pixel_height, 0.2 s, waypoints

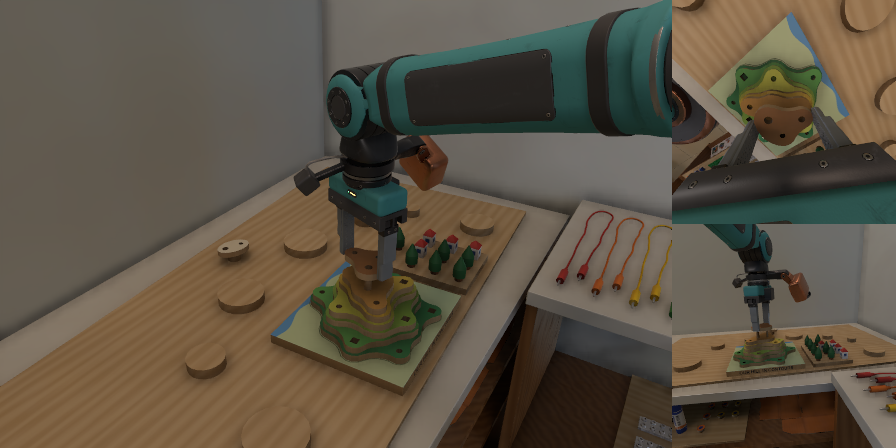R 38 419 657, 0 100 0, -59 0 81, 74. Camera 503, 0 49 87, 100 1 0

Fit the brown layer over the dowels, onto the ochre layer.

R364260077500500500490
